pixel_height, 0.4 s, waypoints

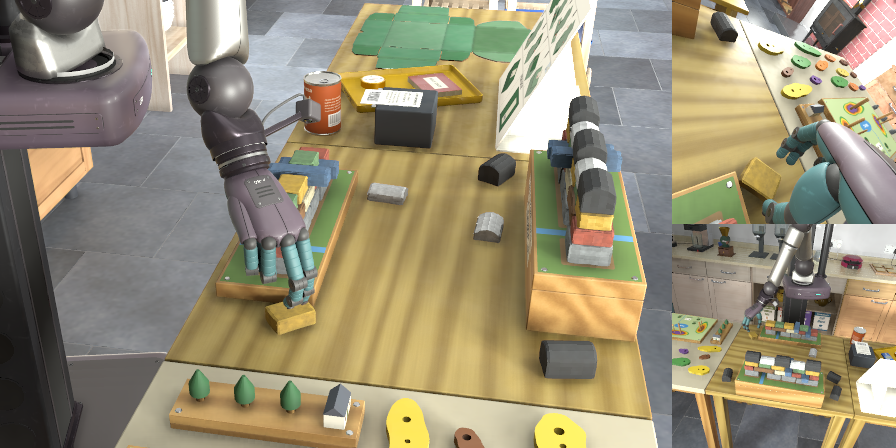R -61 570 861, 0 100 0, 51 0 -86, 49, tips 15 15 124, 24 79 125, 6 79 125, -10 40 66, -21 39 60. Base. Camera 627, 0 49 87, 100 0 0

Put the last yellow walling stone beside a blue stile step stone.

R282294042500506500501t500500500i500499500m500500500r500500500l500500500
